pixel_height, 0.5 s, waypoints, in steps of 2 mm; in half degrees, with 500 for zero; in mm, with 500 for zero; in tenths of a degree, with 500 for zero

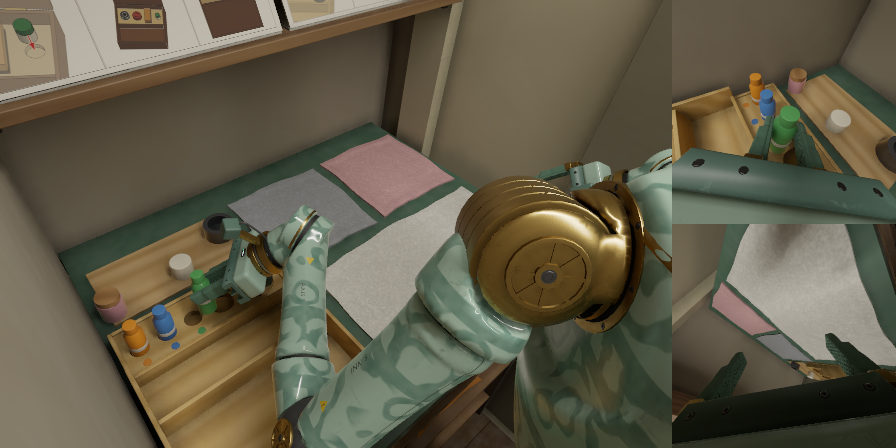R 392 524 601, -58 70 41, 5 54 -84, 110. L -198 593 458, -83 56 -9, -2 12 99, 28. Base. Camera 1495, 3 69 72, 100 -4 0

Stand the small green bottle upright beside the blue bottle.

R538211485 L206295445513494518491 B500500500
